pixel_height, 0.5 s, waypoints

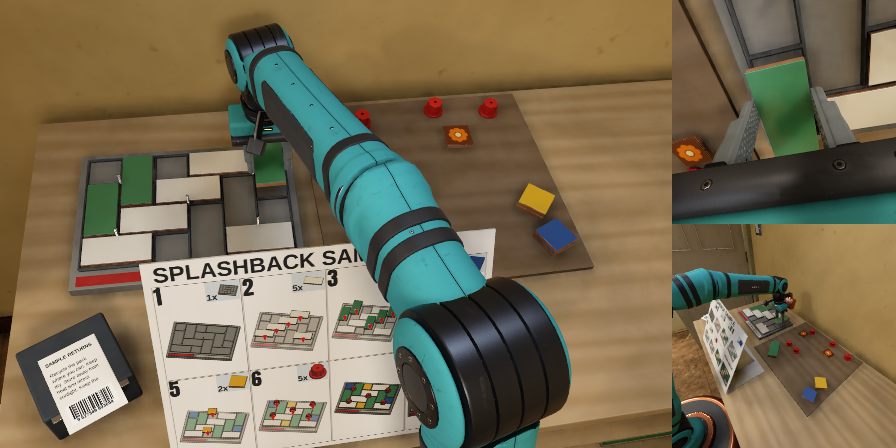R -61 817 720, 3 100 2, -99 3 -15, 49. Base. Camera 884, 5 81 59, 100 -6 0

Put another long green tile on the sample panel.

R270168049500500500491 B500500500
